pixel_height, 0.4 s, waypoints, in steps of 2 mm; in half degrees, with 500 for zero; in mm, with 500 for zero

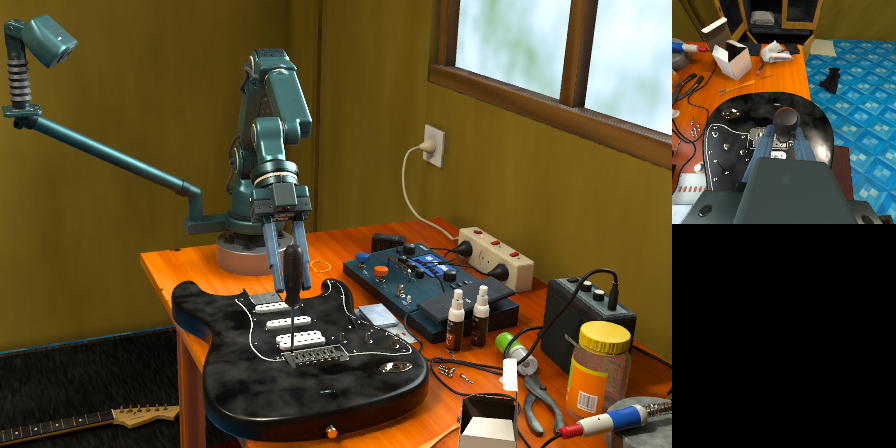R -46 481 1092, 20 75 -64, -96 0 -29, 26. Camera 1359, 1 34 94, 100 -3 0

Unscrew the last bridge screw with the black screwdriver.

R291285436502453501474
